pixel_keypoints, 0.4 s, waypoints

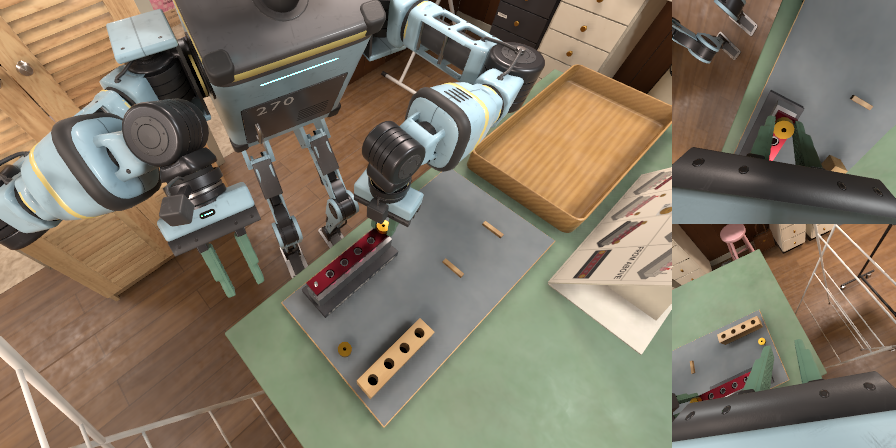R -127 76 470, 32 88 34, -89 41 -21, 31. L 95 3 684, 5 52 85, 83 45 -33, 25. Base. Camera 702, -5 -52 -85

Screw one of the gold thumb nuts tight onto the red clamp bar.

R367463500 L551447498561499510532504488 B500500500
